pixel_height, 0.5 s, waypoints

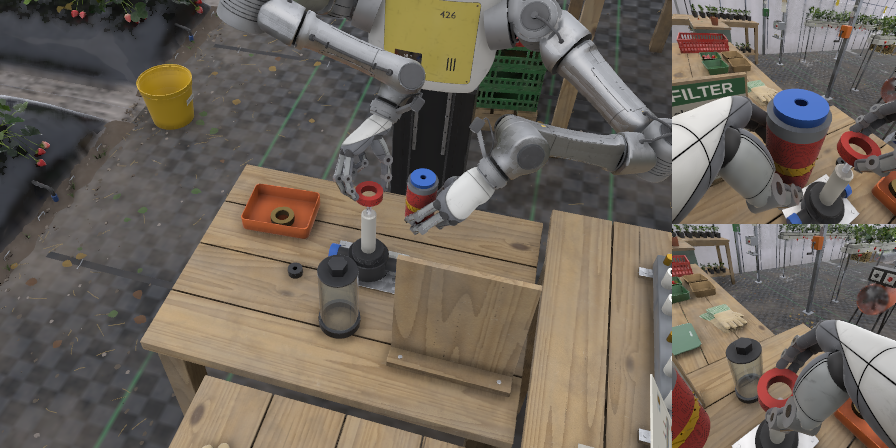R 44 932 965, 15 86 -48, -95 0 -30, 50, tips 13 18 134, 26 84 136, 7 85 135, -11 47 60. L 146 936 901, -54 77 34, 53 -1 85, 50, tips 13 -17 134, 26 -82 136, 7 -83 135, -11 -47 60. Base. Camera 1186, -2 73 68, 100 2 0

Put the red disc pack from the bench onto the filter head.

R368198223500500500485t501522496i499488498m500490498r500500500 L420211250500500500485t509464491i498518496m500518495r500501500
